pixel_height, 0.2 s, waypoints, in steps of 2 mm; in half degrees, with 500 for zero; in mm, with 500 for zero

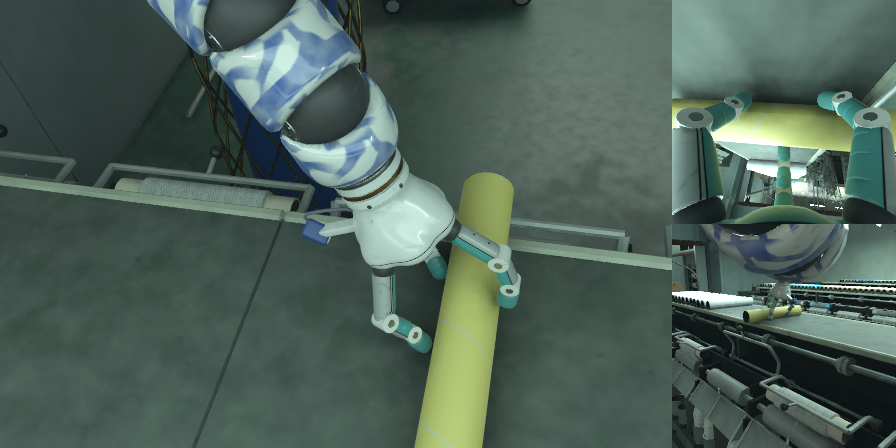R 48 523 324, 40 89 -20, 69 -15 71, 84, tips 0 -49 147, 44 25 147, -44 25 147. Camera 1767, -9 77 63, 99 12 0

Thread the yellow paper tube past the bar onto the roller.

R453300622500500501493t500505500i496498500m504498500
